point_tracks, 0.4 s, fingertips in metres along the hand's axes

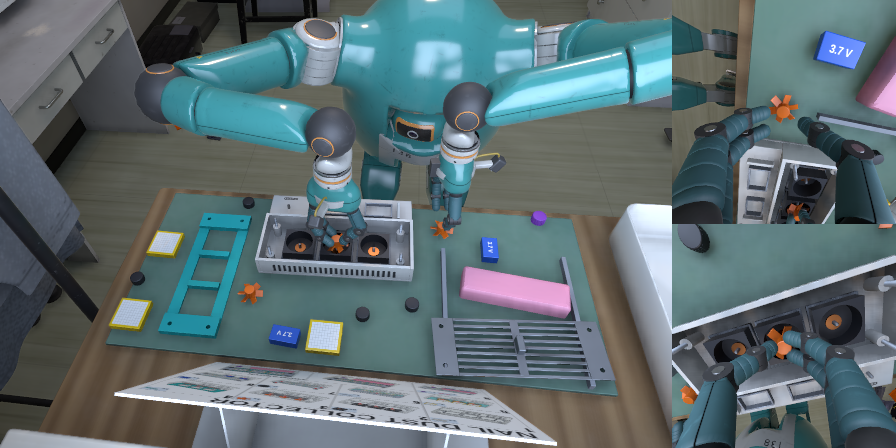R 0 22 852, 3 65 76, -94 -23 24, 7, tips 0 -15 145, 12 7 146, -12 10 146. L 201 -20 876, 3 65 76, 4 76 -65, 30, tips 0 24 145, 12 -23 146, -12 -23 146. Base. Camera 1519, -3 -65 -76
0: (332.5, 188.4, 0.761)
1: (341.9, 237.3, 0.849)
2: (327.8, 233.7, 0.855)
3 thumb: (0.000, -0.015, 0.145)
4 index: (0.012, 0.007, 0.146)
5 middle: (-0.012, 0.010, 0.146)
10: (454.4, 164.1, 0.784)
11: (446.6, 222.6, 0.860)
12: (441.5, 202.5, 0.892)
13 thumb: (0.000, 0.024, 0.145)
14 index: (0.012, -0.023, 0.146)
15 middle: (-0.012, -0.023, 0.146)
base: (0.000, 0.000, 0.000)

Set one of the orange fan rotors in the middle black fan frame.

0: (332.3, 192.4, 0.768)
1: (339.8, 240.1, 0.857)
2: (329.4, 237.4, 0.862)
3 thumb: (0.000, 0.000, 0.138)
4 index: (0.012, -0.004, 0.140)
5 middle: (-0.012, -0.002, 0.141)
10: (454.4, 164.1, 0.784)
11: (446.6, 222.7, 0.859)
12: (441.4, 202.4, 0.892)
13 thumb: (0.000, 0.024, 0.146)
14 index: (0.012, -0.023, 0.147)
15 middle: (-0.012, -0.023, 0.147)
